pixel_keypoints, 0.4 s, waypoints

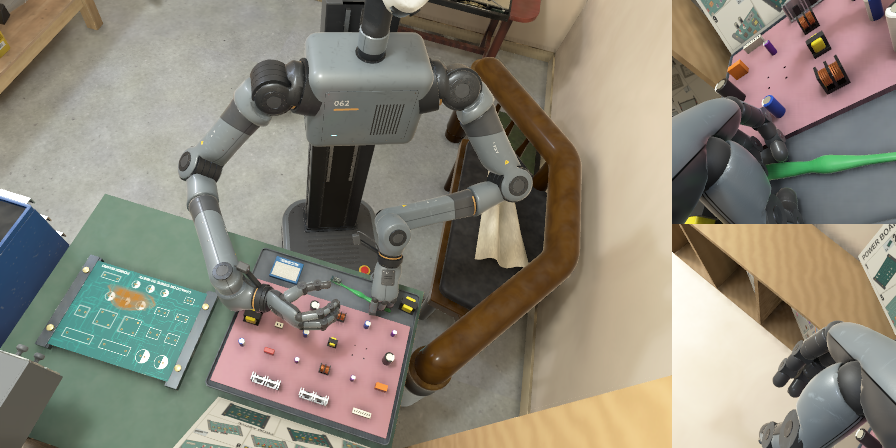R -16 157 984, 93 -33 14, 35 73 -58, 36, tips 17 21 124, 26 72 125, 6 73 125, -15 73 121. L 106 204 1225, -9 49 87, 3 -87 50, 13, tips 17 -26 108, 26 -67 109, 6 -44 75, -13 -40 67. Base. Camera 1164, 8 -49 -87

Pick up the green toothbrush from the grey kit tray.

R440635500487588502497624498t500500500i500500500m500500500r500500500 L548586500540601502541622499t500500499i500501500m500500500r500500500 B500500500
